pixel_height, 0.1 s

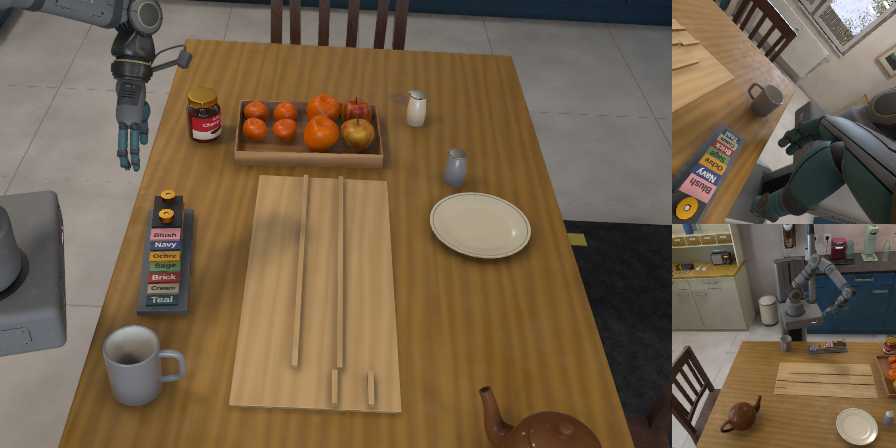R -283 798 1116, 0 100 0, -10 0 -100, 60, tips 12 3 104, 20 75 105, 6 76 105. Base. Camera 1027, 3 64 77, 100 -5 0

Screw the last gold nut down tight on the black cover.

done
